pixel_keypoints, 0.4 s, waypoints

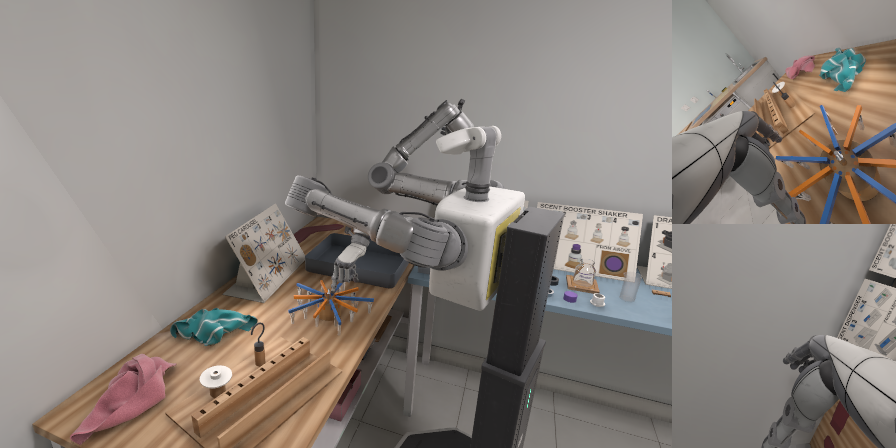R 421 -426 1764, -57 -37 73, 73 19 66, 104, tips 9 -10 133, 25 112 135, 7 113 135, -11 113 131. L 30 212 1496, -1 96 29, 63 -22 74, 71, tips 9 9 133, 17 -112 135, 7 -46 84, -11 -44 71. Base. Camera 893, 0 -93 -36

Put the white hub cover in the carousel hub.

R622355500t500500500i500500500 L508536495514578494500589499t501494501i499506501m500499496r500500500 B500500500
